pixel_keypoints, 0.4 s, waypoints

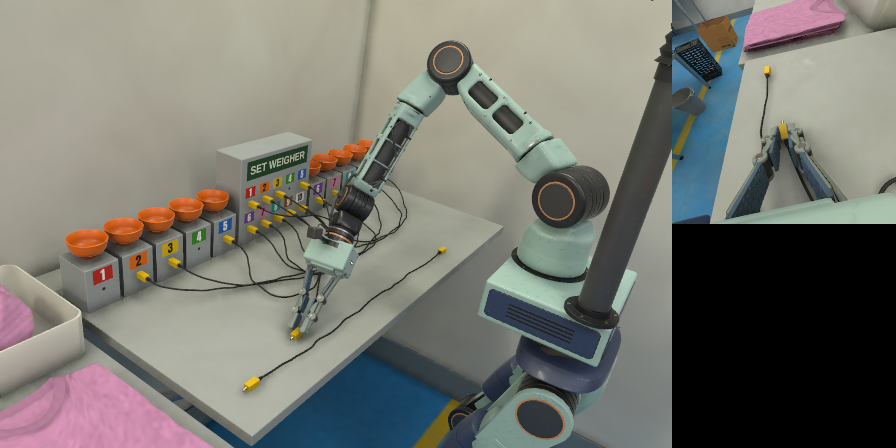R -71 199 1137, -40 87 -29, -88 -28 38, 13. Camera 1518, 11 -90 -42

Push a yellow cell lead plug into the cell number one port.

R480526491455604495448598492
